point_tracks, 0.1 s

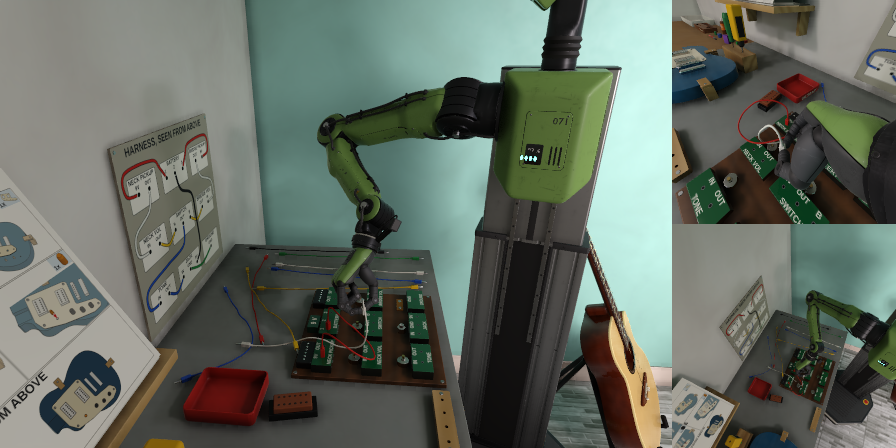R 56 189 901, 30 95 -3, -91 28 -32, 0, tips 17 36 106, 19 54 109, 6 46 63, -10 43 56. Base. Camera 1412, -2 -92 -38
0: (344.5, 258.4, 0.904)
1: (366.0, 311.4, 0.904)
2: (357.5, 314.6, 0.898)
3: (0.017, 0.036, 0.106)
4: (0.019, 0.054, 0.109)
5: (0.006, 0.046, 0.063)
6: (-0.010, 0.043, 0.056)
base: (0.000, 0.000, 0.000)

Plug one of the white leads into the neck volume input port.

0: (347.8, 267.0, 0.898)
1: (367.6, 322.3, 0.885)
2: (358.9, 325.0, 0.879)
3: (0.019, 0.052, 0.097)
4: (0.022, 0.039, 0.099)
